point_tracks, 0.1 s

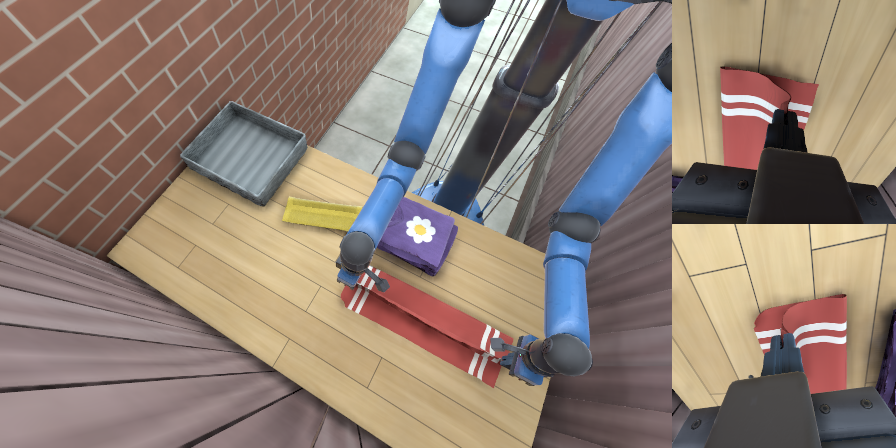R 45 159 893, -1 47 88, 50 -76 41, 2. L 437 352 792, 0 47 88, -49 77 -41, 2. Base. Camera 977, -3 -41 -91
0: (353.5, 263.8, 0.787)
1: (349.1, 281.7, 0.889)
2: (352.7, 275.3, 0.898)
10: (534.5, 357.9, 0.685)
11: (506.4, 366.1, 0.787)
12: (508.8, 357.7, 0.796)
base: (0.000, 0.000, 0.000)

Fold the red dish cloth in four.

0: (350.1, 270.9, 0.797)
1: (347.0, 287.0, 0.900)
2: (350.5, 280.8, 0.908)
10: (528.9, 365.1, 0.695)
11: (502.2, 370.7, 0.798)
12: (504.4, 363.3, 0.806)
